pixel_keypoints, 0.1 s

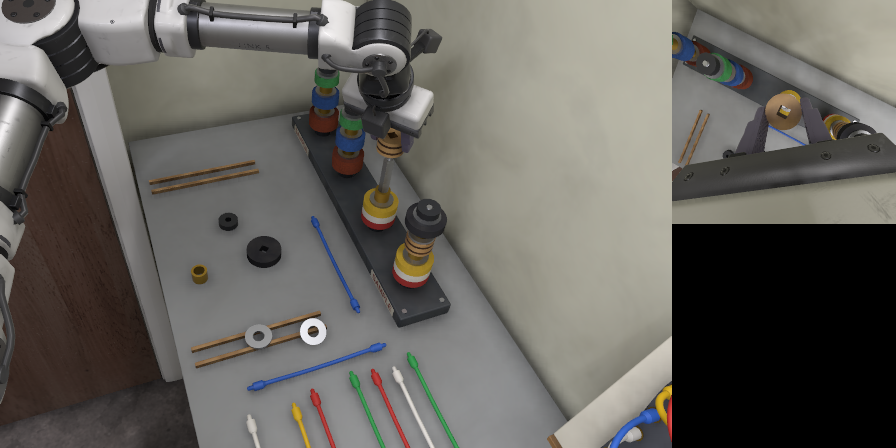R 82 -128 838, 14 34 93, 87 41 -28, 41. Base. Camera 1555, 8 -67 -74

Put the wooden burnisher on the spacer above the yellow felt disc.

R550299508540358506571376509
